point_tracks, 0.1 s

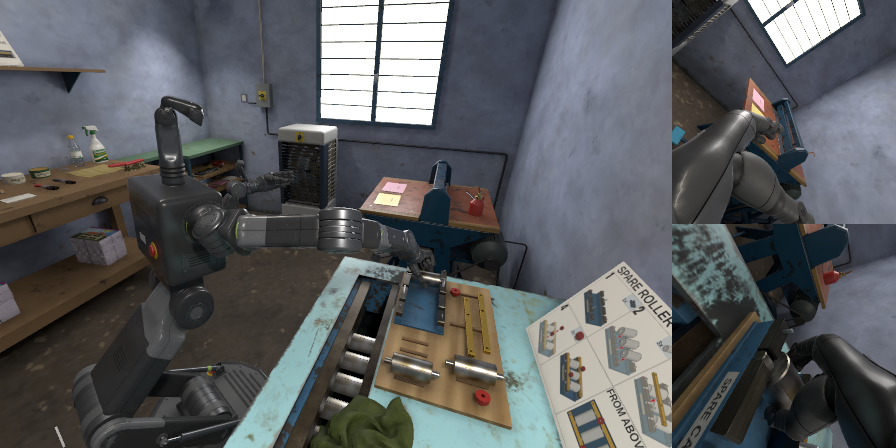R 301 187 1061, 46 86 22, 31 -40 86, 39, tips 16 19 124, 25 72 125, 7 75 125, -10 43 56, -22 41 51. L -208 -203 1367, 99 -4 -10, -8 38 -92, 96, tips 15 12 123, 21 -106 124, 4 -106 125, -13 -107 122, -28 -104 102. Base. Camera 651, 3 -91 -42
0: (409.8, 248.7, 1.034)
1: (423.7, 283.5, 1.036)
2: (425.0, 273.8, 1.087)
3: (0.016, 0.019, 0.124)
4: (0.025, 0.072, 0.125)
5: (0.007, 0.075, 0.125)
6: (-0.010, 0.043, 0.056)
7: (-0.022, 0.041, 0.051)
10: (260.2, 177.6, 1.379)
11: (284.0, 179.6, 1.314)
12: (289.8, 173.2, 1.421)
13: (0.015, 0.012, 0.123)
14: (0.021, -0.106, 0.124)
15: (0.004, -0.106, 0.125)
16: (-0.013, -0.107, 0.122)
17: (-0.028, -0.104, 0.102)
base: (0.000, 0.000, 0.000)

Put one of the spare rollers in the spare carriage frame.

0: (409.7, 248.9, 1.034)
1: (423.5, 284.1, 1.034)
2: (424.8, 274.0, 1.088)
3: (0.016, 0.018, 0.124)
4: (0.025, 0.074, 0.125)
5: (0.008, 0.078, 0.125)
7: (-0.021, 0.042, 0.052)
10: (260.2, 177.6, 1.379)
11: (284.0, 179.6, 1.314)
12: (289.9, 173.2, 1.421)
